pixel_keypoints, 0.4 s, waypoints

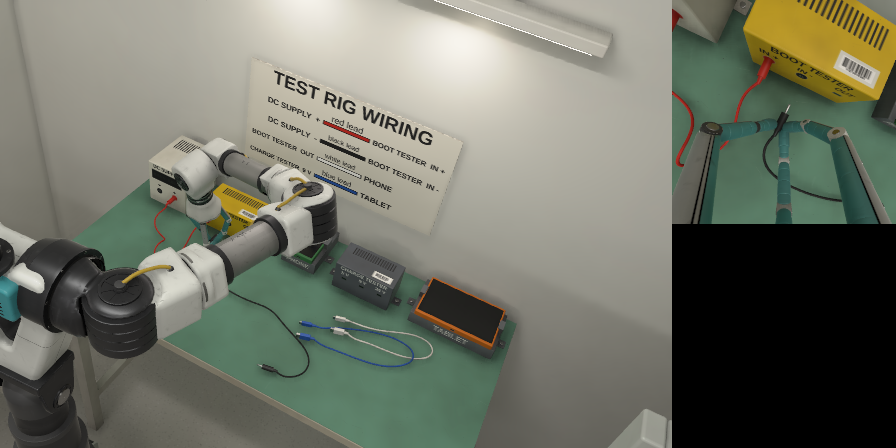R -317 45 1627, -1 54 84, 85 45 -28, 4, tips 0 -18 198, 4 1 200, -3 2 198. Base. Camera 1233, 16 -72 -68

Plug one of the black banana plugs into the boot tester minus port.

R377476513379509514391518512t500516495i476488488m521488490 B500500500
